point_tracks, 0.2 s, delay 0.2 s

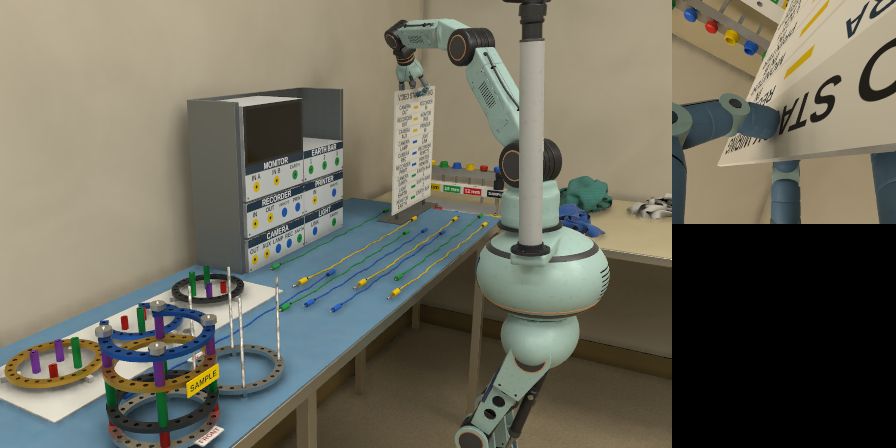R 279 -451 2203, 30 64 71, -87 -13 48, 1, tips 0 -11 133, 5 5 132, -5 4 132. Base. Camera 606, 0 -96 -28
0: (407.1, 67.0, 2.118)
1: (417.2, 94.9, 2.199)
2: (411.7, 94.7, 2.208)
3: (0.000, -0.011, 0.133)
4: (0.005, 0.005, 0.132)
5: (-0.005, 0.004, 0.132)
base: (0.000, 0.000, 0.000)

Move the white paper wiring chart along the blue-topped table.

0: (406.7, 67.9, 2.119)
1: (417.8, 95.8, 2.198)
2: (410.5, 95.6, 2.211)
3: (0.000, -0.015, 0.133)
4: (0.009, 0.007, 0.133)
5: (-0.008, 0.006, 0.132)
